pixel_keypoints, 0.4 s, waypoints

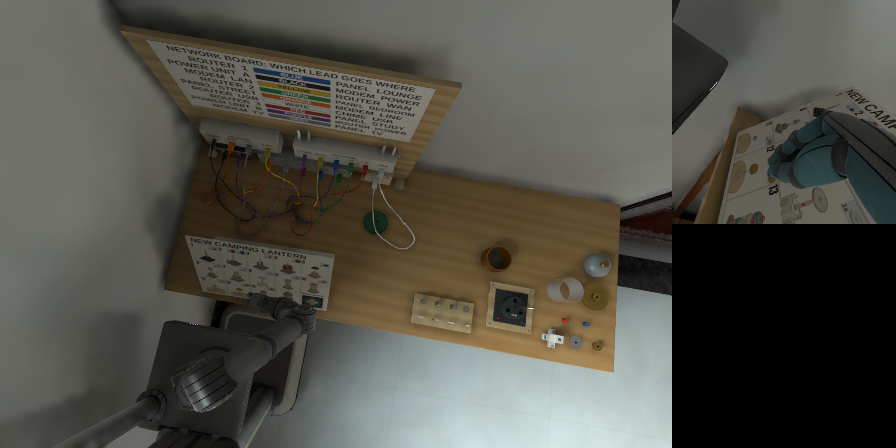R -243 235 1184, -35 17 92, -82 -54 -21, 0, tips 13 37 104, 18 45 105, 4 41 105. Base. Camera 1356, 1 -19 -98

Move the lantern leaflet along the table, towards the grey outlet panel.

R432622594426623584421621583t500503499i500497499m500499500
